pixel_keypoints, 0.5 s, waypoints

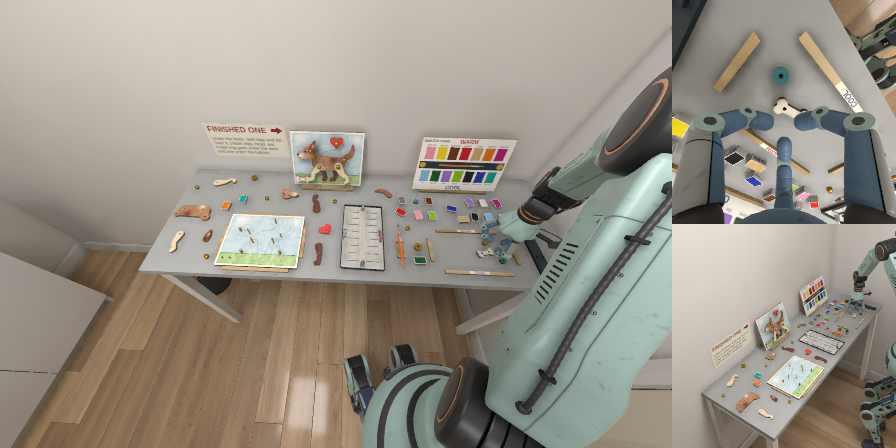R 495 67 712, 0 58 81, -98 18 -13, 26, tips 0 -21 133, 18 11 133, -18 11 133. Base. Camera 665, 0 -58 -81

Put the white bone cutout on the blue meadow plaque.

R675510554659537547644543546t500500500i500500500m500500500
